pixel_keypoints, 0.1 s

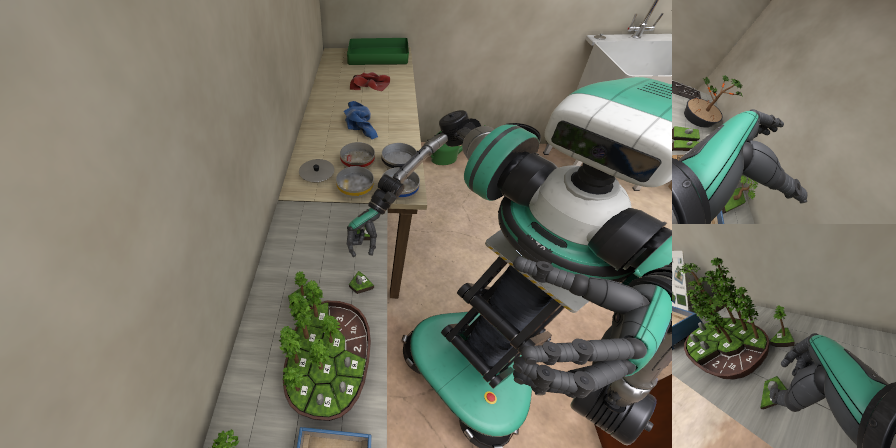R 81 87 1072, 9 99 14, -100 8 1, 23, tips 15 21 125, 15 73 126, 6 43 74, -10 40 66, -21 39 59. L 193 83 343, -95 -19 26, 32 -62 72, 96, tips 15 12 123, 21 -106 124, 4 -106 125, -13 -107 122, -28 -104 102. Base. Camera 1001, -5 -67 -74

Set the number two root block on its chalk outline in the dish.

R524479514537533515521537512t500500500i500500500m500500500r500500499l500500500 L835673500 B500500500
